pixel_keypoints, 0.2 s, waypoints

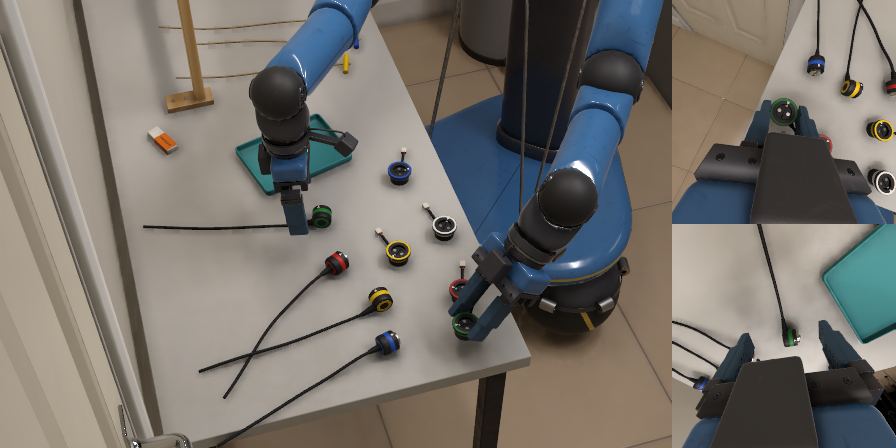R -55 -34 1704, 11 66 75, 2 -75 66, 94. L 185 134 1548, -53 75 38, -48 -64 60, 37. Camera 1311, -4 -66 -75

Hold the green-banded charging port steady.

R452382500 L691566496627626503638665505
